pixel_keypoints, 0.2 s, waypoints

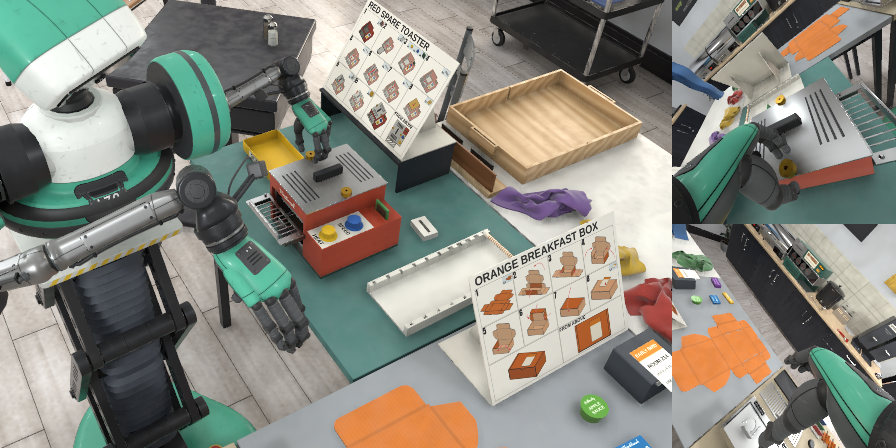R -95 129 1031, -4 73 68, 82 42 -40, 96, tips 15 -12 123, 21 106 124, 4 106 125, -13 107 122, -28 104 102. L -67 -183 1854, -4 74 68, -73 -48 48, 42, tips 15 -18 124, 24 -75 126, 6 -75 126, -10 -40 66, -21 -39 60. Base. Camera 1320, 4 -73 -68

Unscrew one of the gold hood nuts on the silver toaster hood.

R431546500402606500465662500 L474337503466388502481402504t500500501i500500500m500501499r501500500l501500500 B500500500
